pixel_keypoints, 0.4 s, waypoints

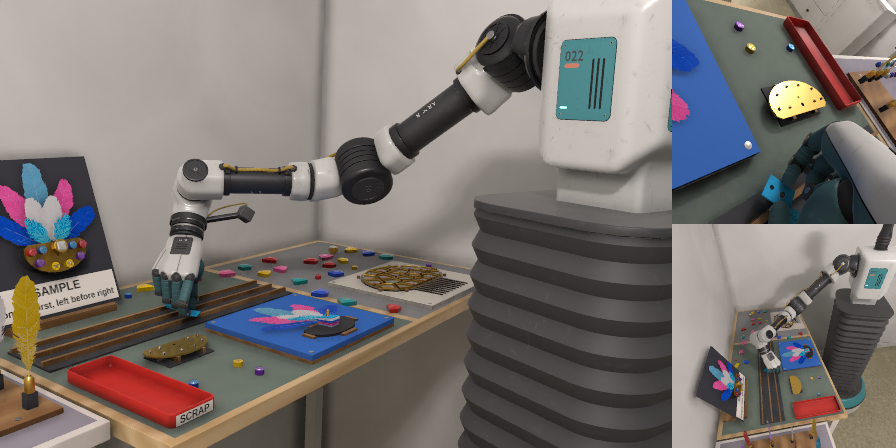R -258 159 1171, -4 98 18, -2 18 -98, 8, tips 18 30 107, 18 62 109, 7 44 65, -10 41 58, -21 40 52. Base. Camera 391, 4 -98 -18

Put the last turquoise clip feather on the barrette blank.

R372506487374607481371612487t499505498i502492496m500501498r499501499l500501499 B500500500
